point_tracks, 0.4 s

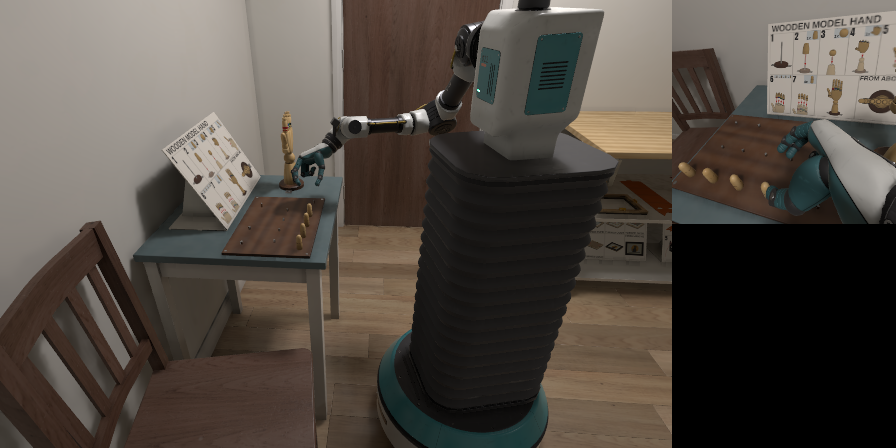R -91 -137 1305, -8 98 -19, -99 -6 14, 47, tips 15 16 124, 24 77 125, 6 78 125, -10 40 66, -22 39 60. Base. Camera 1366, -2 -87 -50
0: (310.4, 145.8, 1.329)
1: (317.0, 181.2, 1.301)
2: (296.8, 180.3, 1.310)
3: (0.015, 0.016, 0.124)
4: (0.024, 0.077, 0.125)
5: (0.006, 0.078, 0.125)
6: (-0.010, 0.040, 0.066)
7: (-0.022, 0.039, 0.060)
base: (0.000, 0.000, 0.000)

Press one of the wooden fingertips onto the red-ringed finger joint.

0: (315.0, 157.2, 1.343)
1: (321.7, 192.3, 1.315)
2: (301.7, 191.4, 1.323)
3: (0.016, 0.015, 0.124)
7: (-0.021, 0.039, 0.059)
